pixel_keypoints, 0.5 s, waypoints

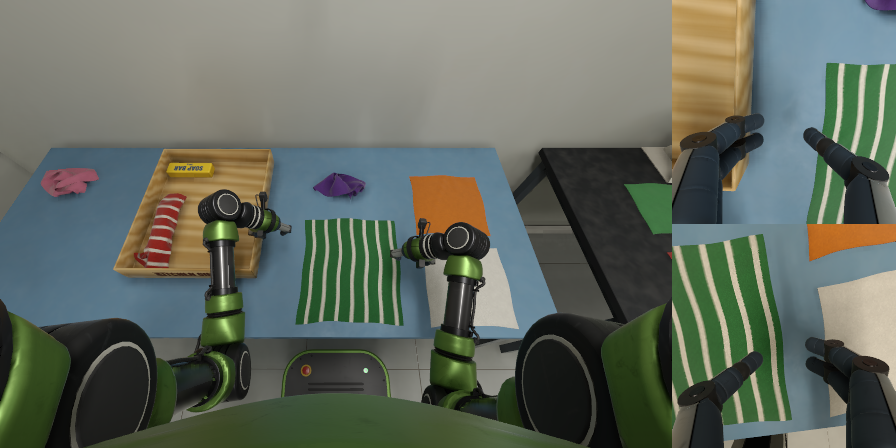R 217 101 829, 1 30 95, 100 7 -4, 45, tips 0 -31 145, 12 31 147, -12 31 146. L -193 26 858, 1 27 96, 100 2 -2, 42, tips 0 30 145, 12 -29 146, -12 -29 146. Base. Head 0 60. Camera 880, 0 -50 -87

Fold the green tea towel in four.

R583537501562548500581551501t500500500i500500500m500500500 L426495501446511501427511501t500500500i500500500m500500500 B484449500 E500500
